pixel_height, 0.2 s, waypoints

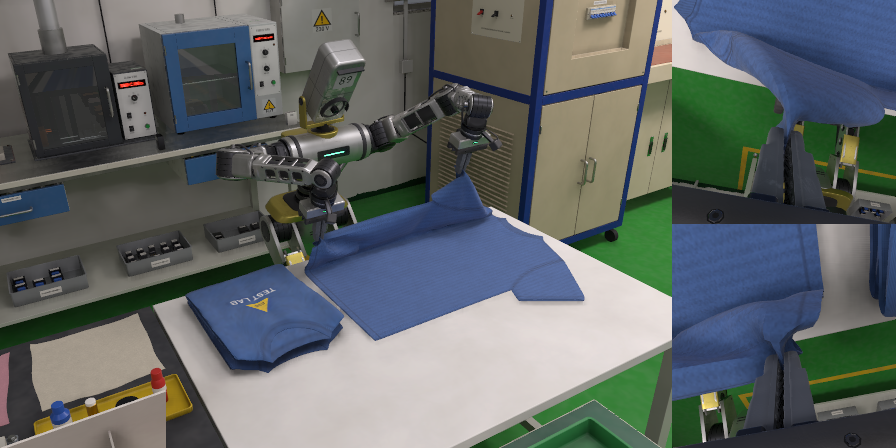R -74 753 1503, -14 95 27, -88 0 -48, 3. L 342 655 1715, -15 95 26, -88 -1 -48, 4. Base. Camera 854, -1 43 90, 100 3 0

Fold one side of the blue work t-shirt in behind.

R320238096502500502498 L467175188505500502499 B500500500
